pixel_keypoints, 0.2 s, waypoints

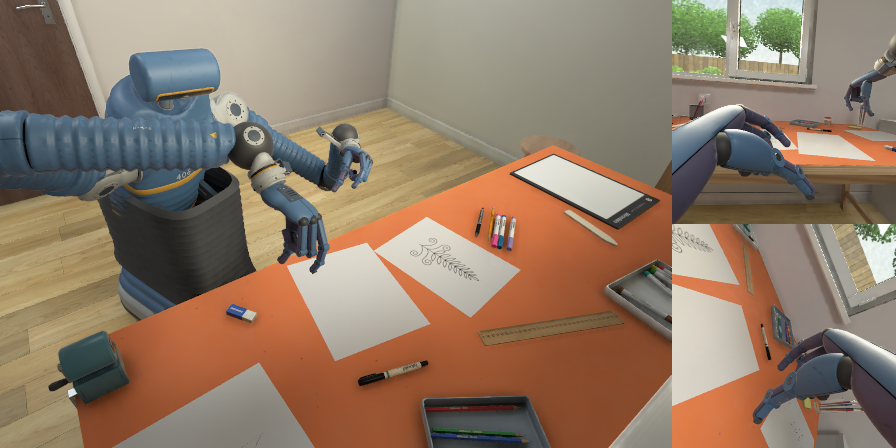R -70 73 756, -2 95 32, 84 19 -51, 40, tips 15 -1 143, 15 74 142, 7 34 81, -9 31 71. L 28 -107 1111, -29 87 -39, -72 7 69, 40, tips 15 1 143, 15 -73 142, 7 -35 81, -9 -31 71. Camera 662, 2 -79 -61

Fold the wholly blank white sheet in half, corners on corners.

R467471496462553506481563510t500508501i500489500m500500500r500500500 L518390490499446490513441494t500492501i500505500m500500500r500500500
